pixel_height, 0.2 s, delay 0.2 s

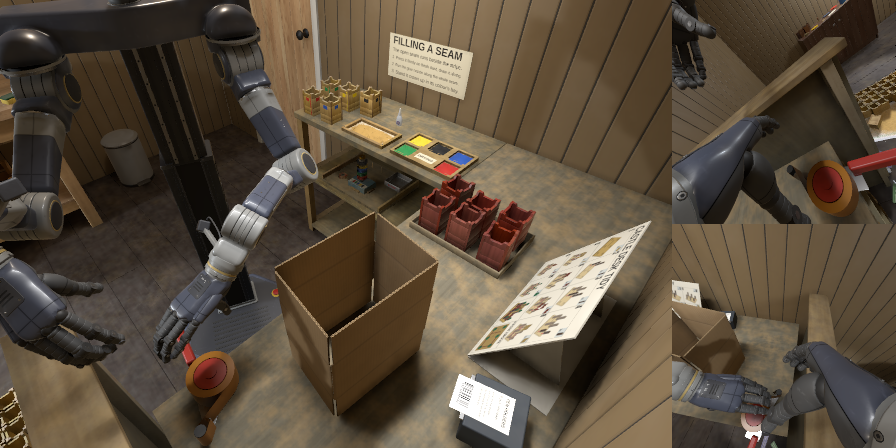R -359 460 320, 34 86 38, 57 14 -81, 90, tips 15 -6 124, 21 98 125, 4 100 125, -12 100 121, -28 101 104. L -300 647 405, -14 98 -16, 66 21 72, 96, tips 15 25 116, 21 -119 116, 4 -119 118, -13 -119 114, -27 -111 97. Base. Camera 862, -2 67 74, 100 3 0

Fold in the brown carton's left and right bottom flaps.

R102313402500500500490t500502500i500492500m500491500r500490500l500495502 L205302302498506499500t500499500i500500500m500500500r500500500l499498498 B500500500
